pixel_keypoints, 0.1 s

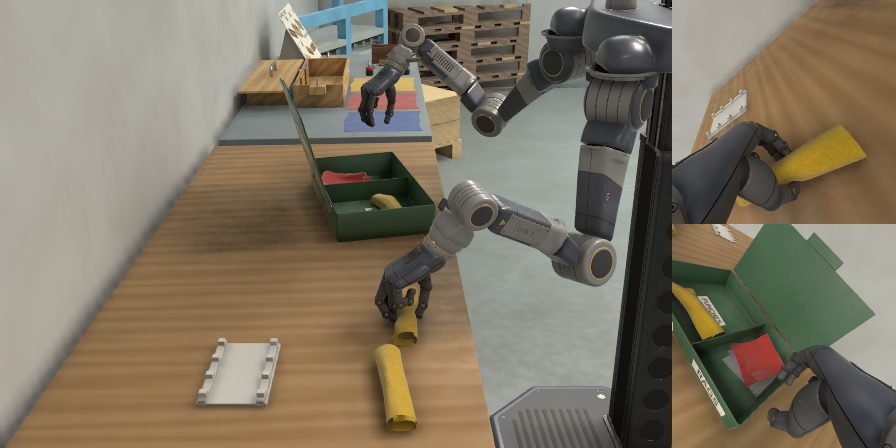R 115 -279 2070, -2 94 35, -82 19 -54, 39, tips 15 20 124, 23 74 125, 6 74 125, -10 40 66, -21 39 59. L 126 159 1395, 4 92 38, 100 -5 1, 31, tips 15 -23 125, 23 -69 126, 7 -69 126, -10 -40 66, -21 -39 59. Base. Camera 1542, -4 -92 -38

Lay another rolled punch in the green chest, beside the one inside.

R543277500549342499534346501t500500500l500500500 L567540500577628500560630500t500495500i500506500m500506500r500500500l500500500 B500500500
